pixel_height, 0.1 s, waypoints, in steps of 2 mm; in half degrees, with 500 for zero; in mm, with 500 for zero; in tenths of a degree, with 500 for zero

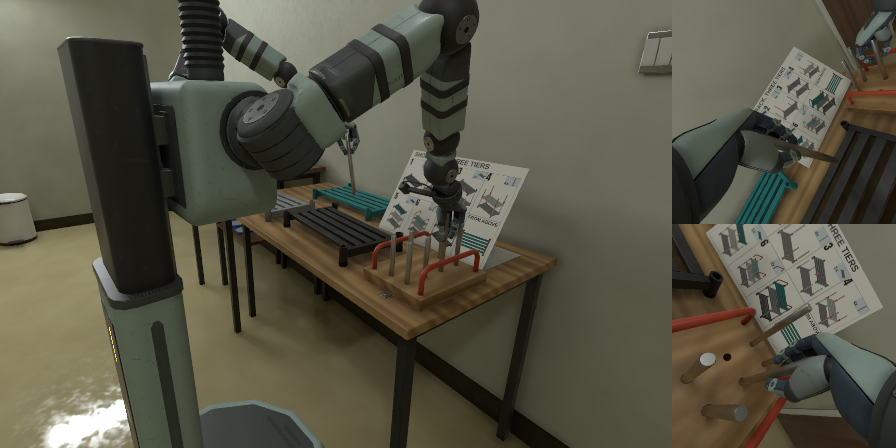R 271 321 844, -1 100 -1, 65 1 76, 19, tips 12 24 104, 20 56 106, 5 55 105, -8 34 55. L 39 155 1102, 16 99 -4, -97 15 -18, 5, tips 13 -29 104, 21 -48 105, 6 -46 105, -8 -35 47. Base. Camera 1147, 0 33 94, 100 -1 0

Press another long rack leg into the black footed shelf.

R445234413500500500501t500500500i500500500m500499500r500500500 L348150496500500500495t500492497i499504499m499504498r500500500 B500500500
